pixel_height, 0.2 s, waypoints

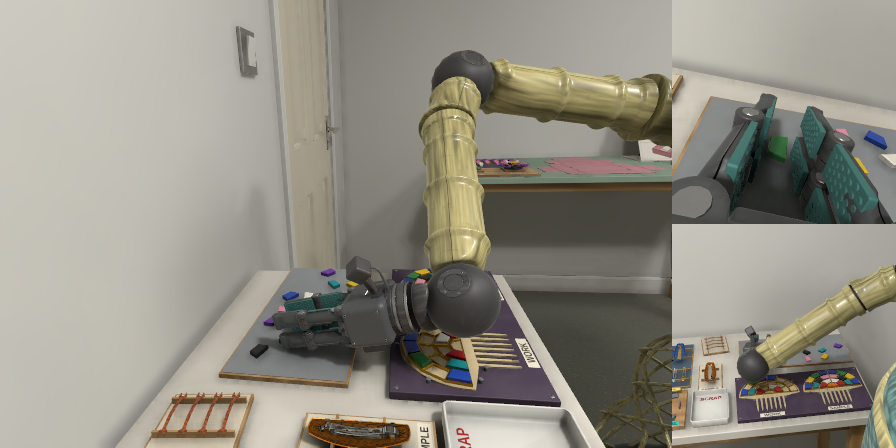R -70 296 508, -91 28 31, 32 0 95, 26. Camera 338, -1 29 96, 100 4 0

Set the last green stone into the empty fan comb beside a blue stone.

R294324038500500500500
